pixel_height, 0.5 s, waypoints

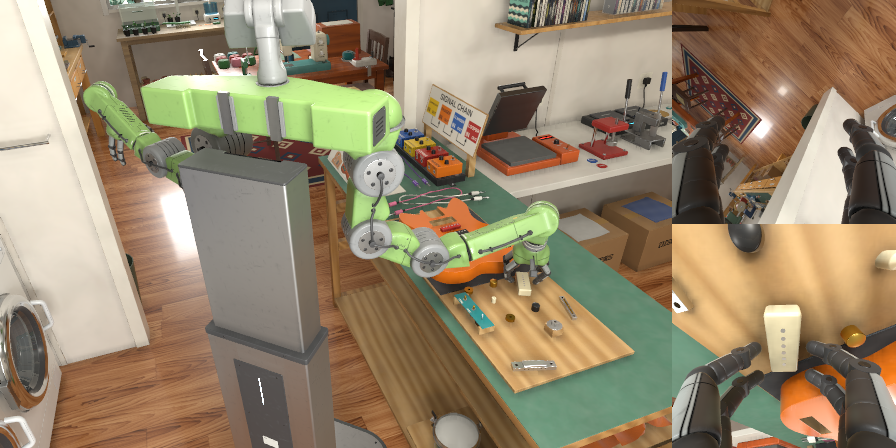R 495 921 1176, 6 94 33, -98 0 18, 49, tips 18 -32 147, 18 33 147, -18 32 146, -18 -32 146. L -732 660 1649, 0 84 54, -54 45 -71, 126, tips 18 74 147, 18 -74 147, -18 -74 147, -18 74 147. Base. Camera 966, -3 52 85, 100 5 0

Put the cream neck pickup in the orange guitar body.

R523274045500501500489t500505500i500495500m500495500r500505500 L132143306 B500500500
